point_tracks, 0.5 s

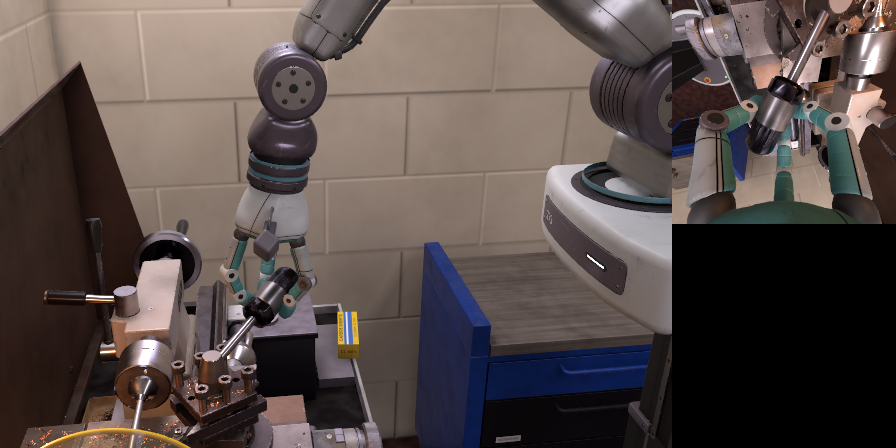R -77 77 743, -15 92 37, -86 -30 41, 22, tips 0 -28 123, 12 7 121, -9 5 119. Camera 716, 0 -92 -39
0: (275.0, 189.1, 0.699)
1: (278.3, 303.0, 0.735)
2: (245.9, 289.4, 0.752)
3: (0.000, -0.028, 0.123)
4: (0.012, 0.007, 0.121)
5: (-0.009, 0.005, 0.119)

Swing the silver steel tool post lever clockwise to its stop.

0: (279.5, 187.1, 0.695)
1: (276.5, 299.7, 0.733)
2: (256.3, 290.2, 0.745)
3: (0.000, -0.008, 0.116)
4: (0.001, -0.002, 0.113)
5: (-0.002, 0.000, 0.115)
